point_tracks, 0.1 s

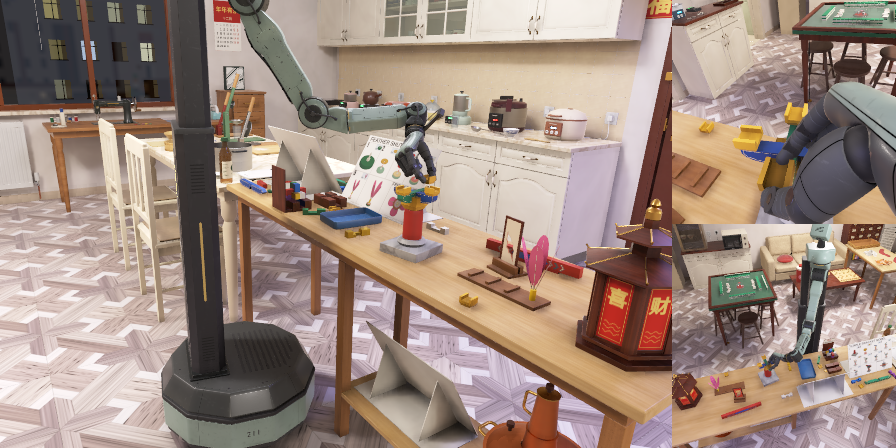R 277 -144 1532, 40 89 -22, -77 20 -61, 15, tips 20 31 149, 21 76 150, 8 52 79, -13 49 70. Base. Camera 556, 2 -95 -31
0: (408.2, 142.6, 1.559)
1: (429.0, 175.3, 1.543)
2: (421.6, 176.8, 1.522)
3: (0.020, 0.031, 0.149)
4: (0.021, 0.076, 0.150)
5: (0.008, 0.052, 0.079)
6: (-0.013, 0.049, 0.070)
base: (0.000, 0.000, 0.000)

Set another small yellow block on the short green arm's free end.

0: (407.4, 143.6, 1.560)
1: (426.7, 176.5, 1.540)
2: (422.5, 177.5, 1.528)
3: (0.021, 0.045, 0.146)
4: (0.023, 0.064, 0.146)
6: (-0.013, 0.049, 0.071)
